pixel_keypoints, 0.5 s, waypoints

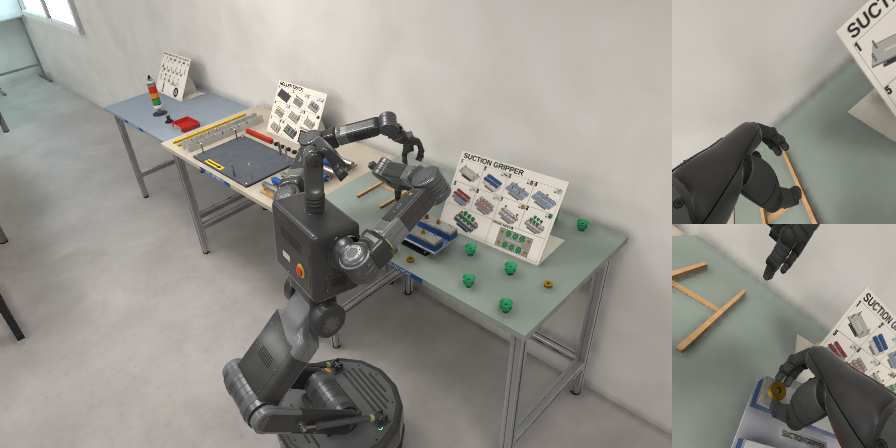R 271 -77 2066, 11 83 55, 83 -38 41, 25, tips 16 26 124, 25 66 125, 7 66 125, -10 43 56, -22 42 51. L 310 -256 2171, 11 83 55, -80 41 -45, 53, tips 15 -13 124, 23 -81 125, 7 -81 125, -10 -40 66, -21 -39 59. Base. Camera 2066, -11 -83 -55

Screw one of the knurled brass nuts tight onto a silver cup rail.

R568427500568474493569463506t499495500i499507500m499506500r500499507l501497505 L574364500569408501580401499t500499500i500500500m500500500r500500500l500500500 B500500500
